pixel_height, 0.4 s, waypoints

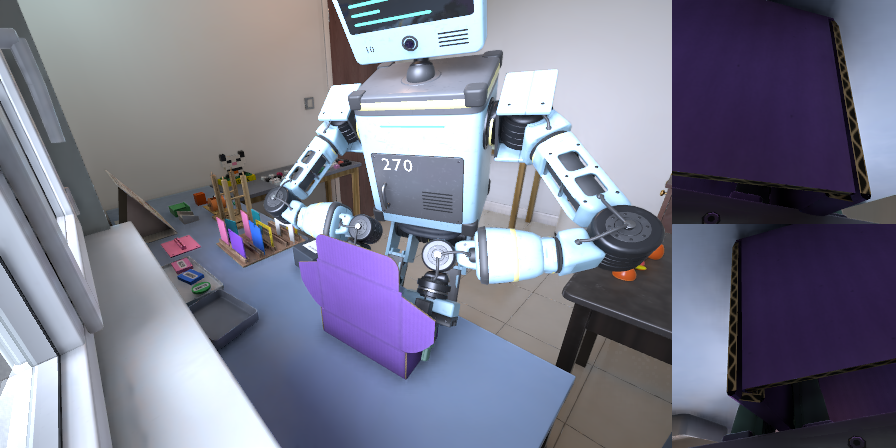R -24 518 630, -37 83 -42, 75 0 -66, 12. L 142 528 481, -28 84 -45, 78 -8 -62, 15. Base. Camera 552, -3 41 91, 100 7 0

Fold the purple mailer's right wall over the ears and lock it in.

R340314006505505505512 L418357009497498501499 B500500500
